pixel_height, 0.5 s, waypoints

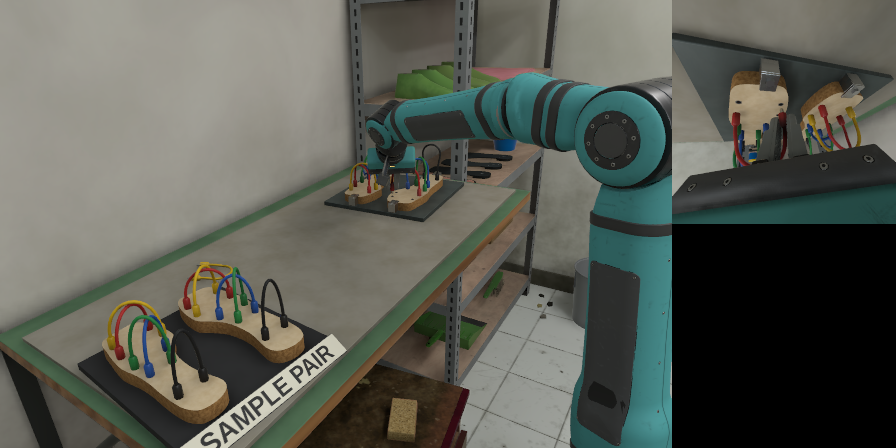R 117 414 1202, 7 81 59, -99 1 10, 10. Camera 490, -2 39 92, 100 6 0

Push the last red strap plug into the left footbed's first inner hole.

R391189058499500500490
